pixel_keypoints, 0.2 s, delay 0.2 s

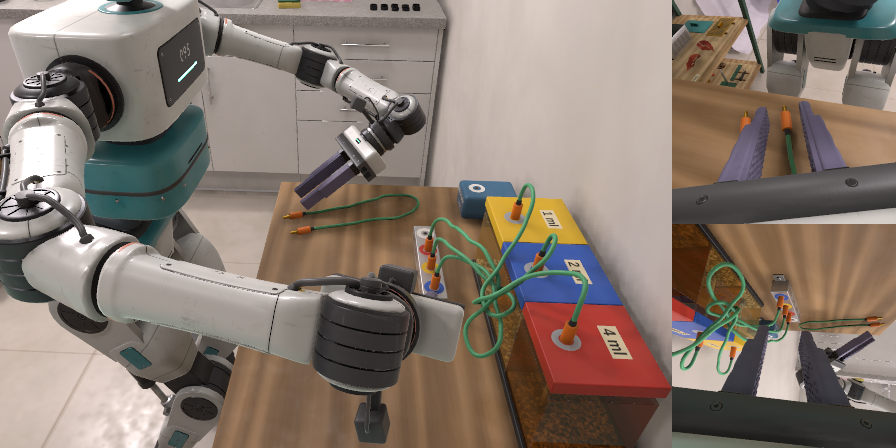R 89 88 613, 28 2 96, -94 -21 28, 36. L -63 -56 1034, -78 61 11, -32 -55 77, 36. Base. Camera 603, 1 -82 -58

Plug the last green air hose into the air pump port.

R556629500 L509424513460470510465488518 B500500500
